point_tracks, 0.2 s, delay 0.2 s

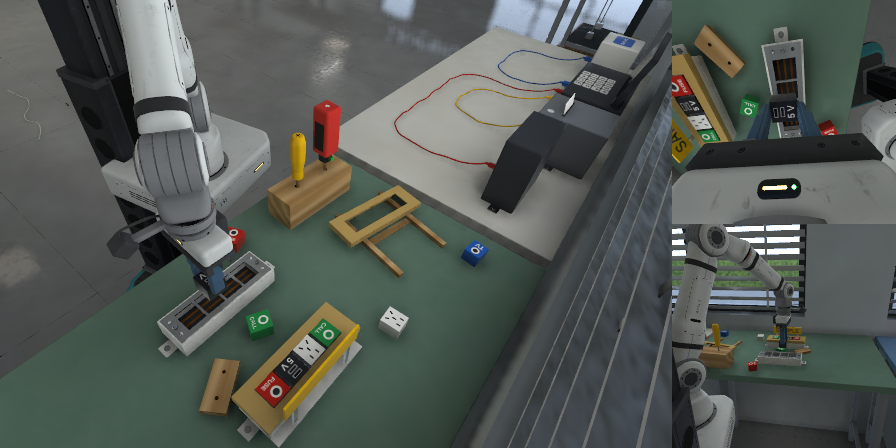R -201 82 622, -6 68 73, -75 -52 42, 37. Camera 631, 7 -69 -72
0: (190.9, 223.5, 0.534)
1: (218.0, 286.1, 0.610)
2: (195.7, 265.3, 0.634)

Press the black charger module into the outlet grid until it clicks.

0: (187.9, 234.3, 0.549)
1: (207.2, 287.3, 0.633)
2: (199.1, 280.4, 0.640)
